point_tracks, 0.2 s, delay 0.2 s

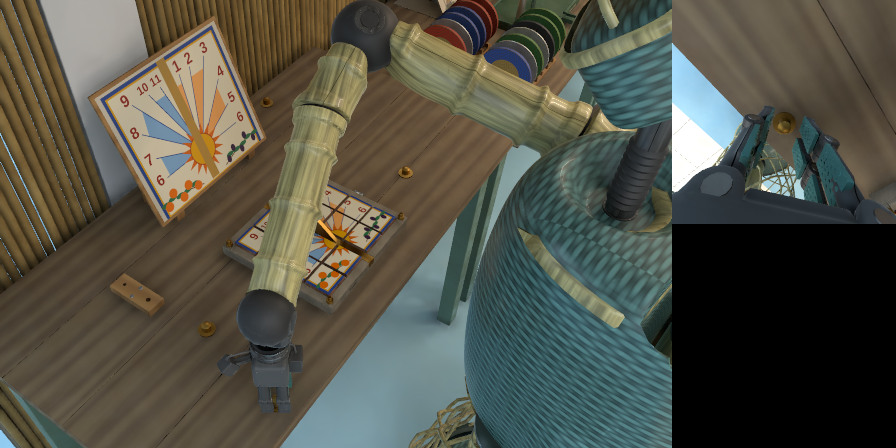R -103 291 1156, 0 67 74, 0 -74 67, 36. Base. Camera 1095, 0 -67 -74
0: (270.8, 354.8, 1.067)
1: (274.5, 406.2, 1.138)
2: (276.5, 376.7, 1.175)
base: (0.000, 0.000, 0.000)

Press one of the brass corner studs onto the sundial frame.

0: (271.7, 361.7, 1.083)
1: (275.5, 408.2, 1.158)
2: (277.0, 386.2, 1.186)
